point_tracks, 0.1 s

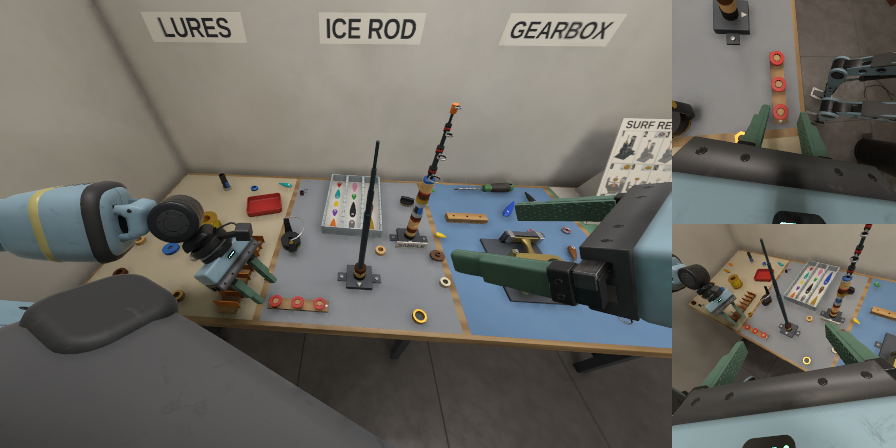R 169 10 230, -44 -2 90, 82 -41 40, 110. L -152 135 475, 54 70 46, -32 68 -66, 40. Base. Head 26 46. Camera 505, 0 -70 -72
0: (745.0, 247.1, 0.122)
1: (463.2, 263.7, 0.204)
2: (531.2, 208.9, 0.256)
10: (218.5, 250.4, 0.420)
11: (255.2, 299.8, 0.456)
12: (270.2, 275.3, 0.495)
base: (0.000, 0.000, 0.000)
head: (0.452, 0.800)

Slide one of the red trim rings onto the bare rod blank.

0: (744.6, 247.1, 0.122)
1: (463.1, 263.7, 0.204)
2: (531.1, 208.9, 0.256)
10: (222.5, 256.7, 0.437)
11: (260.5, 303.6, 0.467)
12: (274.7, 279.2, 0.506)
